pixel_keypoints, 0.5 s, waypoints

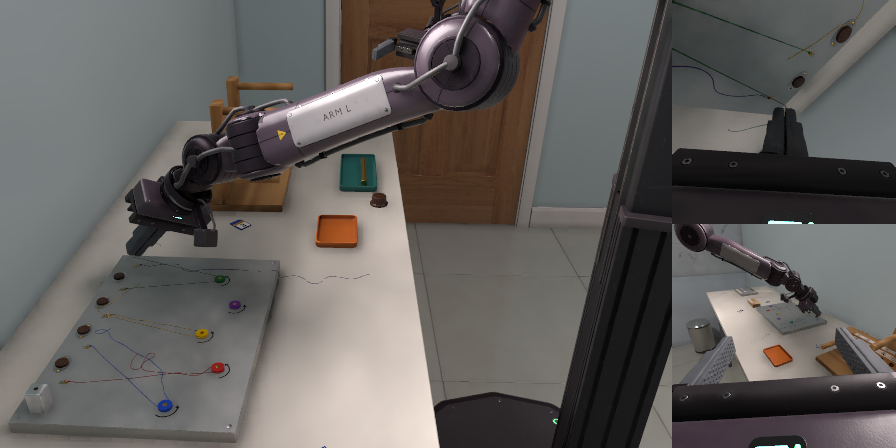R 132 -312 1184, -52 46 -72, -85 -33 40, 110. L -300 33 933, -66 58 48, -68 -18 -71, 1. Base. Camera 1327, 0 -88 -48

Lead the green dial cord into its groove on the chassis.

R593231500599267500538244500 L344482458290559451305559458 B500500500
